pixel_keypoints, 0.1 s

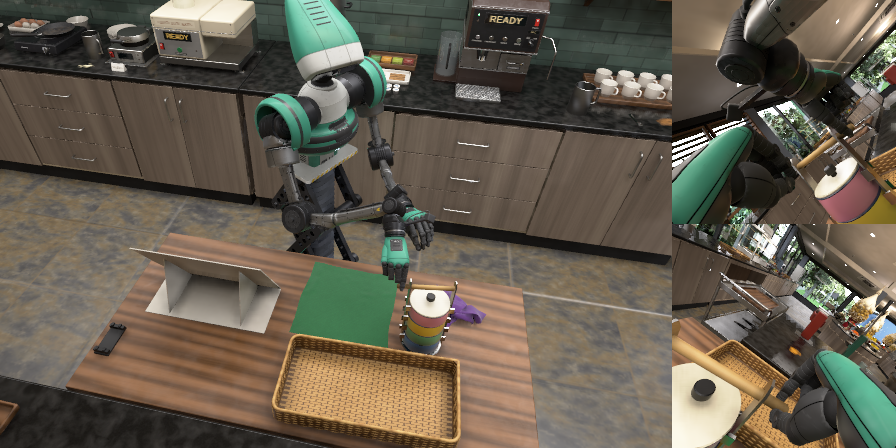R 187 173 1352, 5 92 39, -6 39 -92, 2, tips 16 34 124, 16 57 125, 7 45 63, -10 43 56, -22 42 51. L 254 69 1454, 29 94 -18, -10 22 97, 0, tips 15 -44 124, 22 -54 126, 4 -50 125, -13 -51 122, -27 -53 109. Base. Camera 2103, 1 -74 -67

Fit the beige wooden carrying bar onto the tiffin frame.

R565532500565587497565591503t502516494i503484494r500500500l500500500 L569478500t500497499i500503499m500501500r500500500l500500500 B500500500
